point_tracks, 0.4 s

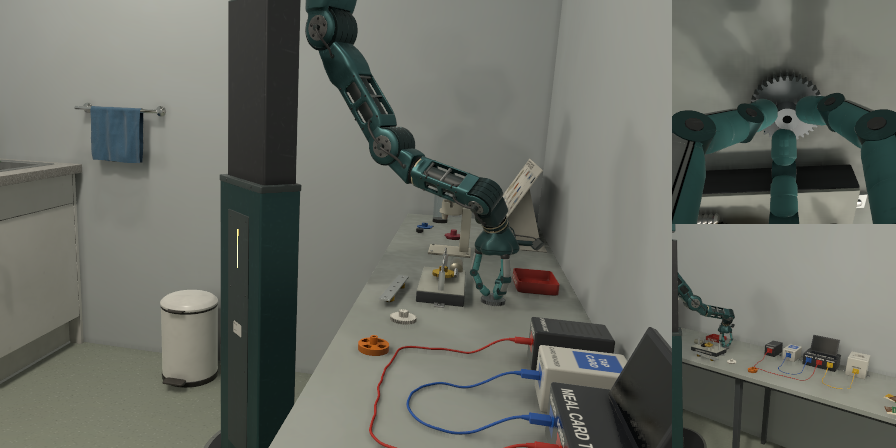R 373 157 1390, -2 98 19, -71 12 -69, 16, tips 0 -14 153, 16 9 153, -13 8 152. Base. Camera 453, 4 -98 -21
0: (496.1, 240.0, 1.367)
1: (496.5, 288.0, 1.402)
2: (488.5, 291.0, 1.378)
3: (0.000, -0.014, 0.153)
4: (0.016, 0.009, 0.153)
5: (-0.013, 0.008, 0.152)
base: (0.000, 0.000, 0.000)

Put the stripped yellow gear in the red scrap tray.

0: (486.7, 208.6, 1.368)
1: (489.1, 256.7, 1.410)
2: (476.8, 260.4, 1.372)
3: (0.000, -0.026, 0.153)
4: (0.023, 0.013, 0.153)
5: (-0.021, 0.013, 0.152)
